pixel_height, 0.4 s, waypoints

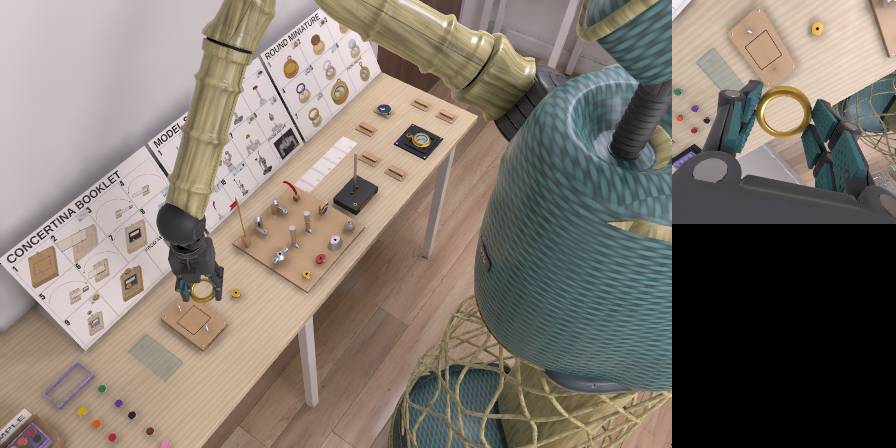R -287 1091 649, -2 100 0, 100 2 5, 55. Camera 1324, 0 80 60, 100 0 0

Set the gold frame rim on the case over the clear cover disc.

R242235265501447499494
